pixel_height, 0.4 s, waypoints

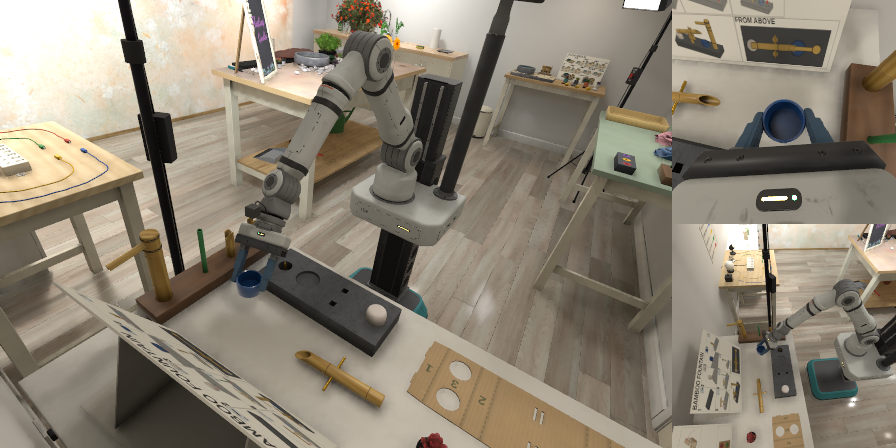R -136 562 568, -23 73 -65, -94 -1 33, 57. Base. Camera 647, 6 56 82, 99 -10 0

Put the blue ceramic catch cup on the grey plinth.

R289266097500474500490 B500500500
